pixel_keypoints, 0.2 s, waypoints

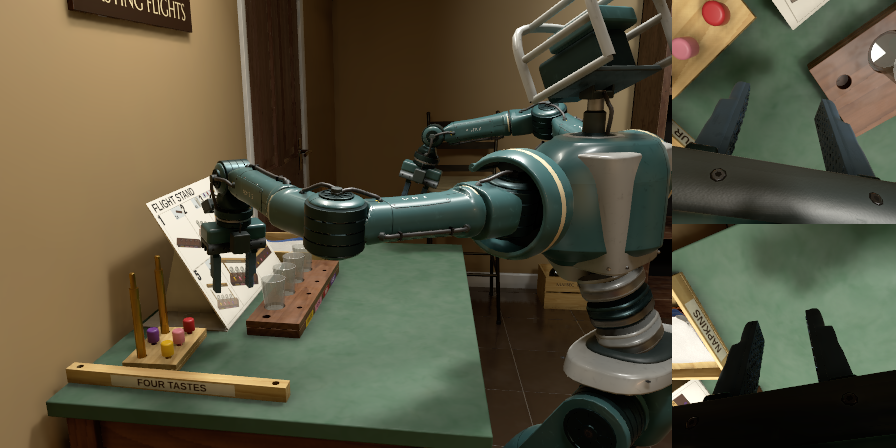R 214 -54 1617, -27 91 30, 93 33 -18, 35. L -196 112 1072, -7 94 33, 87 -10 48, 54. Base. Camera 488, -3 -97 -25

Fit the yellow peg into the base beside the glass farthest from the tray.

R586412500 L391503478404588482372598476 B500500500
